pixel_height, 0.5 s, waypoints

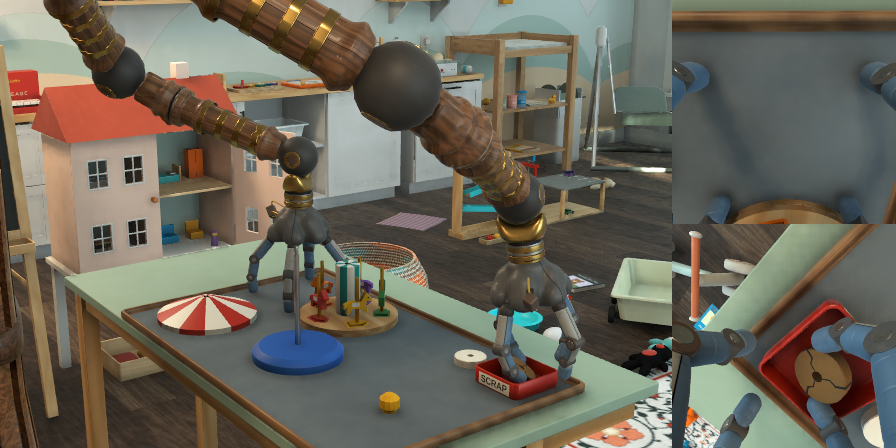R 332 630 1458, 17 99 -3, -56 12 82, 78, tips 0 -49 178, 49 -1 179, -2 49 179, -47 0 178. L -81 654 1911, -1 100 1, 18 -1 98, 180, tips 0 100 179, 100 0 179, 0 -100 179, -100 0 179. Camera 679, 0 26 97, 100 1 0

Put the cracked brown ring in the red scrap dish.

R544363048500501500515t500491500i509501500m502510500r489500501 L299287025500500500499t500500500i500500500m500500501r501500500
